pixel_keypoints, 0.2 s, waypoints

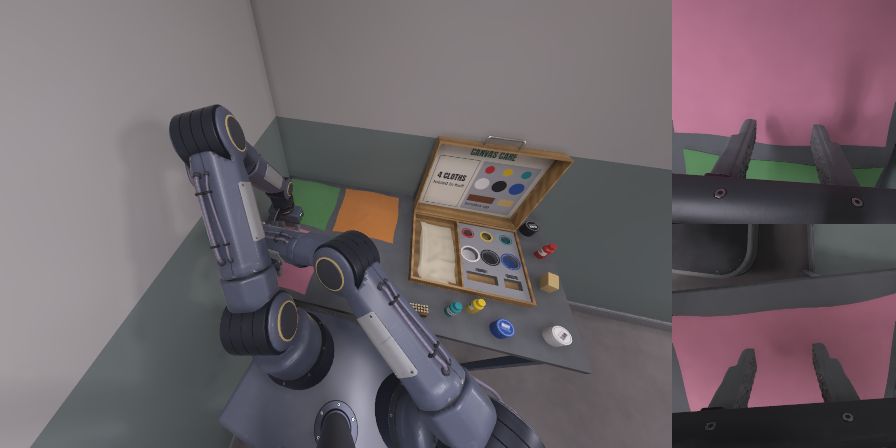R -221 159 768, 0 58 81, -97 -20 14, 49. L -175 17 870, 0 58 81, -97 -20 14, 48. Base. Head 26 54. Camera 775, 0 -58 -81

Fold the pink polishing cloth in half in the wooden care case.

R426544500 L448476500 B500500500
